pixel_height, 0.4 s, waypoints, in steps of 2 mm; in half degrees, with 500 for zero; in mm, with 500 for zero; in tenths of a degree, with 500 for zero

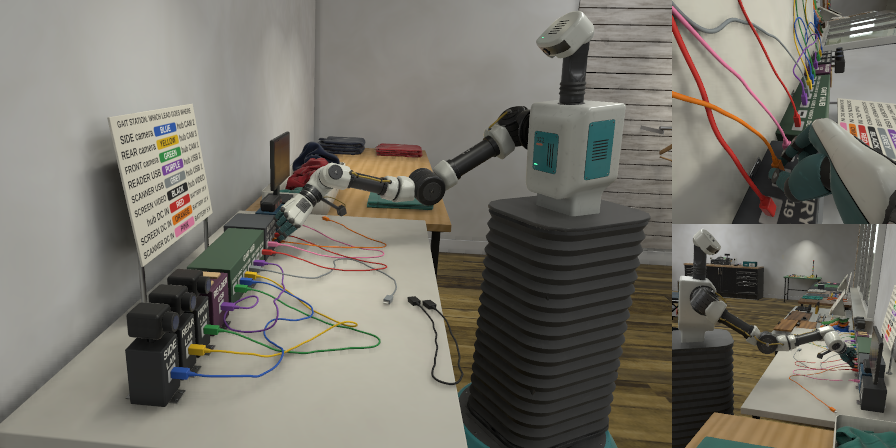R -155 475 1445, -67 75 5, -8 -1 -100, 0, tips 21 38 123, 16 57 126, 6 45 63, -10 43 56, -22 42 51. Base. Camera 1325, 1 28 96, 100 -2 0

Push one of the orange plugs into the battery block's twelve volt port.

R274236426501497502500t500538479i509459474m500500500r499500501l500500500 B500499500
